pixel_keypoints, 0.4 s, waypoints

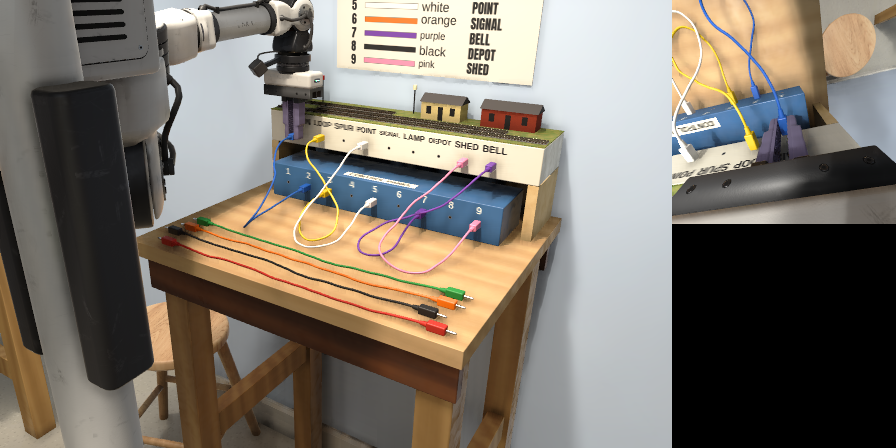R -84 -184 1156, -1 93 37, -84 -21 50, 11. Base. Camera 407, 1 -92 -38

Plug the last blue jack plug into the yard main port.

R459270507465362509456360505
